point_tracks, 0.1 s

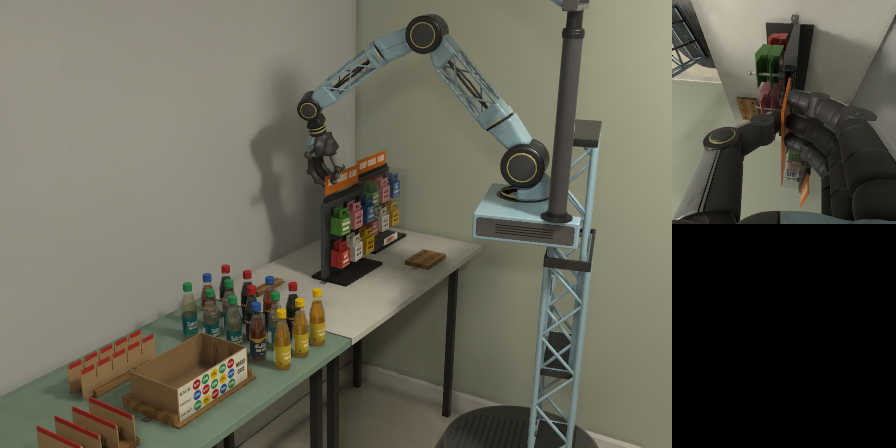R -19 -159 2805, 23 86 46, -82 -8 57, 0, tips 0 -10 174, 30 11 173, 0 11 172, -30 11 173. Base. Camera 1901, 0 -95 -31
0: (321.4, 147.1, 2.749)
1: (332.0, 177.9, 2.799)
2: (327.3, 177.6, 2.810)
3: (0.000, -0.010, 0.174)
4: (0.030, 0.011, 0.173)
5: (0.000, 0.011, 0.172)
6: (-0.030, 0.011, 0.173)
base: (0.000, 0.000, 0.000)

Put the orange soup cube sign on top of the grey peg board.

0: (321.5, 148.5, 2.751)
1: (332.2, 179.3, 2.800)
2: (327.6, 179.1, 2.812)
3: (0.000, 0.000, 0.170)
4: (0.030, 0.003, 0.169)
5: (0.000, 0.004, 0.169)
6: (-0.030, 0.004, 0.169)
